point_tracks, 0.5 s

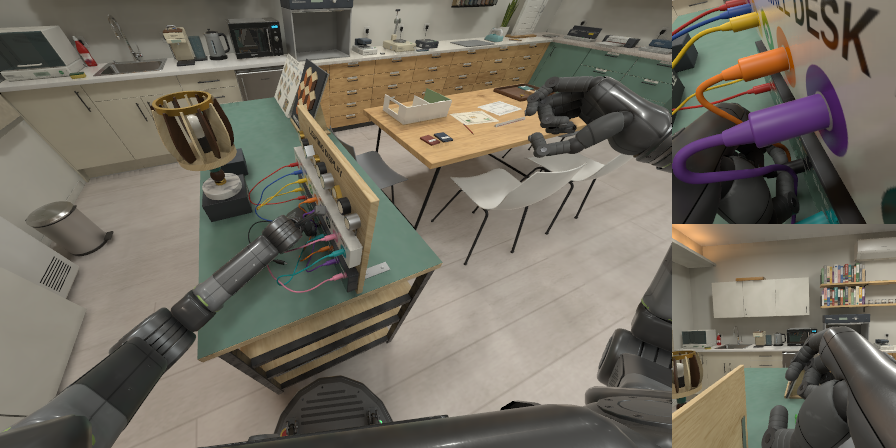R 291 -150 347, -82 10 56, -7 -99 8, 15, tips 17 26 107, 17 68 108, 6 44 74, -10 40 66, -22 39 60. L -75 10 737, 39 38 84, 38 76 -52, 1, tips 16 -35 107, 19 -56 109, 6 -45 62, -10 -43 56, -22 -42 51. Base. Head -6 47. Camera 605, 0 -68 -73
0: (646.4, 93.3, 0.280)
1: (524.0, 137.5, 0.346)
2: (520.9, 115.6, 0.349)
3: (0.017, 0.026, 0.107)
4: (0.017, 0.068, 0.108)
5: (0.006, 0.044, 0.074)
6: (-0.010, 0.040, 0.066)
7: (-0.022, 0.039, 0.060)
10: (292.0, 210.7, 0.637)
11: (313.3, 228.6, 0.732)
12: (311.2, 223.8, 0.742)
13: (0.016, -0.035, 0.107)
14: (0.019, -0.056, 0.109)
15: (0.006, -0.045, 0.062)
16: (-0.010, -0.043, 0.056)
17: (-0.022, -0.042, 0.051)
base: (0.000, 0.000, 0.000)
head: (-0.098, 0.820)

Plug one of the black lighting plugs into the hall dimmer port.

0: (646.8, 93.2, 0.279)
1: (524.2, 137.5, 0.346)
2: (521.0, 115.6, 0.348)
4: (0.017, 0.069, 0.107)
5: (0.006, 0.044, 0.073)
7: (-0.021, 0.039, 0.060)
10: (291.6, 210.6, 0.636)
11: (313.4, 229.7, 0.729)
12: (310.4, 222.7, 0.744)
13: (0.018, -0.029, 0.108)
14: (0.017, -0.066, 0.107)
15: (0.006, -0.044, 0.073)
16: (-0.010, -0.041, 0.063)
17: (-0.021, -0.040, 0.058)
base: (0.000, 0.000, 0.001)
